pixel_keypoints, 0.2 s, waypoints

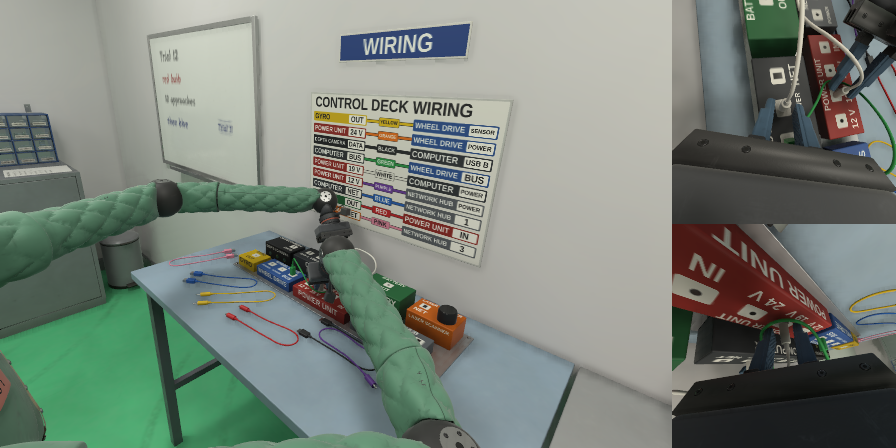R -40 179 1035, -20 51 83, -96 6 -27, 26. L 18 115 1128, 27 92 -28, -88 12 -45, 26. Base. Camera 587, 4 -94 -34

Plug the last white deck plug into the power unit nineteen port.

R493561497492585496480587498 L495499502498551501511548501 B500500500
